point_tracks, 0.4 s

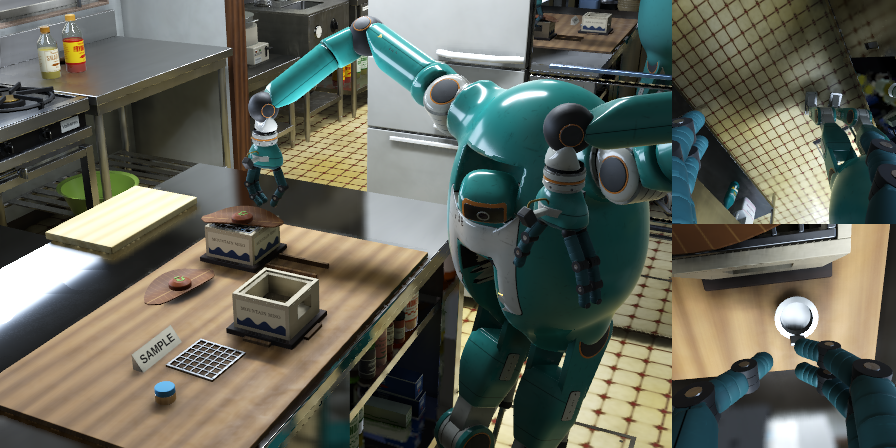R -169 -60 2136, 1 92 40, -87 -19 45, 18, tips 0 -18 145, 12 17 147, -12 17 147. L 331 80 1318, 1 92 40, -52 -34 78, 126, tips 0 75 145, 12 -74 147, -12 -74 147. Base. Camera 896, -1 -92 -40
0: (264.6, 152.4, 2.088)
1: (273.0, 200.0, 2.127)
2: (260.1, 197.3, 2.144)
3: (0.000, -0.018, 0.145)
4: (0.012, 0.017, 0.147)
5: (-0.012, 0.017, 0.147)
10: (560.5, 202.5, 1.270)
11: (519.6, 257.9, 1.375)
12: (589.0, 294.8, 1.261)
13: (0.000, 0.075, 0.145)
14: (0.012, -0.074, 0.147)
15: (-0.012, -0.074, 0.147)
base: (0.000, 0.000, 0.000)

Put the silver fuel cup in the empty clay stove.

0: (261.8, 153.8, 2.096)
1: (271.2, 200.2, 2.141)
2: (256.2, 199.3, 2.147)
3: (0.000, -0.018, 0.146)
